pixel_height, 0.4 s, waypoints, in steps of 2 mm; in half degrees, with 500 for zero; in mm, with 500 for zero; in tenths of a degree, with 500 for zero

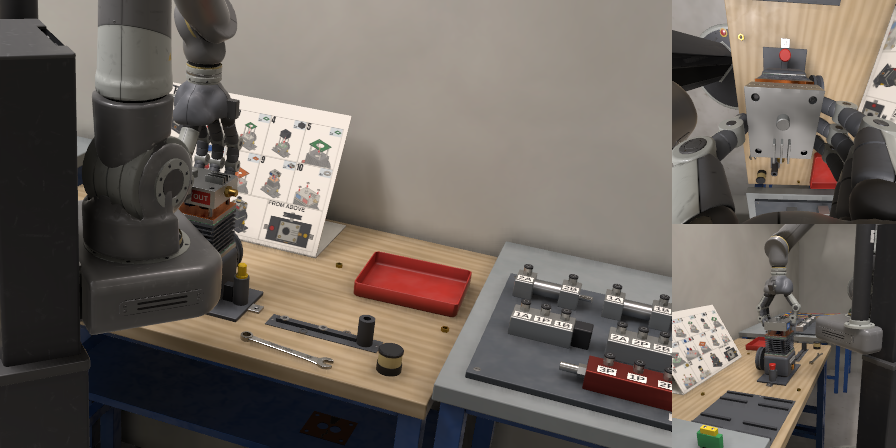R -184 588 1549, 0 100 0, 34 0 94, 84, tips 0 -56 176, 30 51 178, 0 51 178, -30 51 178. Base. Camera 1596, 4 39 92, 100 -9 0

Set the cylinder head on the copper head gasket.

R199186496500500500485t500532495i500482498m500482498r500482498 B500500500
